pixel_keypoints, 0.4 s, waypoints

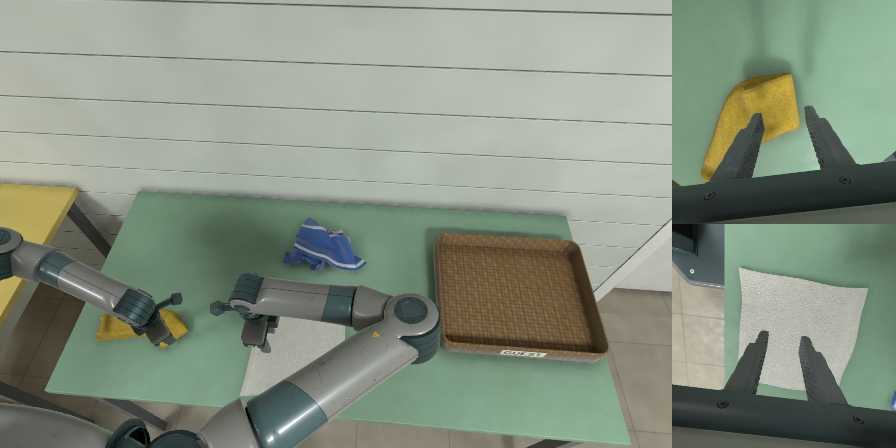R -175 297 1081, 2 59 81, 11 -80 58, 40. L -493 312 1216, -8 45 89, 62 72 -31, 54. Base. Camera 1228, -2 -58 -81

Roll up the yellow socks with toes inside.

R424642500 L325656533341681534329651530 B500500500
